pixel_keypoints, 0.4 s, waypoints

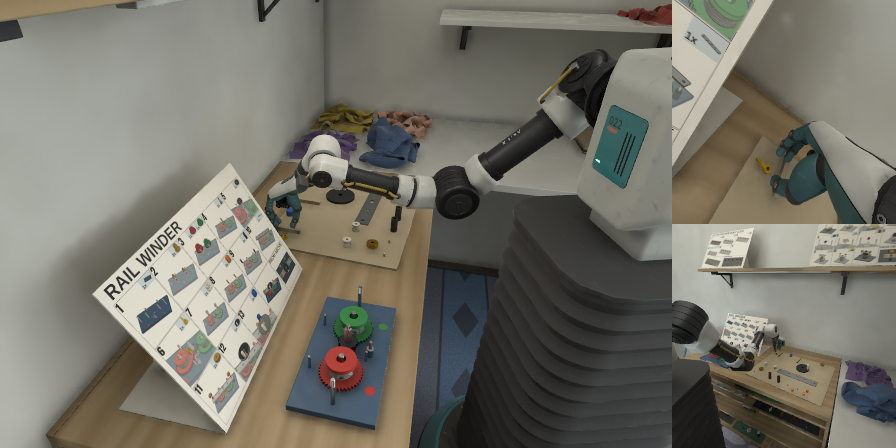R -132 -5 1094, 0 84 54, -96 -15 23, 27, tips 15 26 124, 24 68 125, 6 67 126, -10 40 66, -21 39 60. Base. Camera 642, 0 -84 -54

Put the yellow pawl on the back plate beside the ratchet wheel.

R445438498455503496442497500t500500500i500500500m500500500r500500500l500500500 B500500500
